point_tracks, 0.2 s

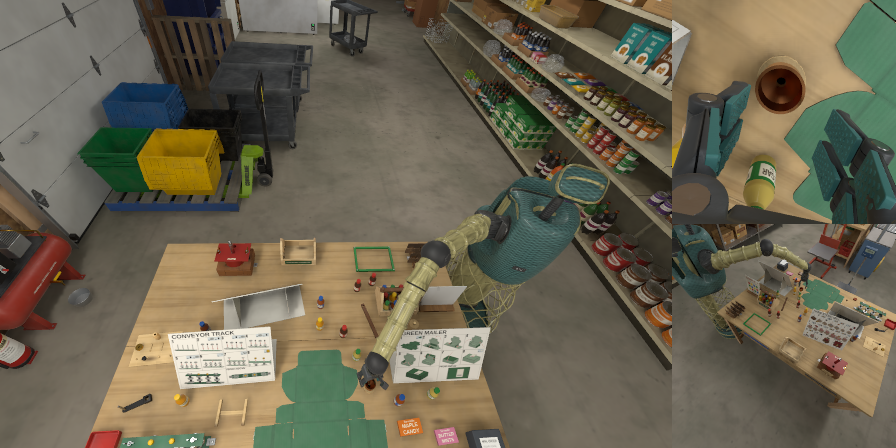R 146 681 1293, -5 65 76, -95 21 -25, 66. Base. Camera 1518, 6 -66 -75
0: (371.9, 368.9, 1.202)
1: (376.7, 373.1, 1.303)
2: (358.9, 379.6, 1.282)
base: (0.000, 0.000, 0.000)

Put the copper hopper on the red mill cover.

0: (373.1, 371.1, 1.206)
1: (377.8, 375.1, 1.307)
2: (360.0, 381.6, 1.286)
